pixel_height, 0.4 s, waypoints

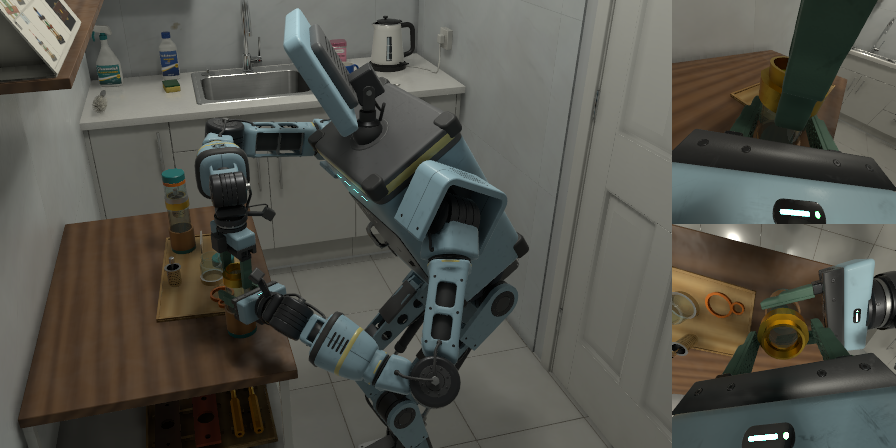R -235 787 1239, 0 100 -1, 63 0 -78, 72. L -243 831 1247, -65 15 74, 75 1 66, 58. Base. Camera 939, -1 47 88, 100 2 0

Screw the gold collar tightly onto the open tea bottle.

R236274152500504500480 L235291102499500499489
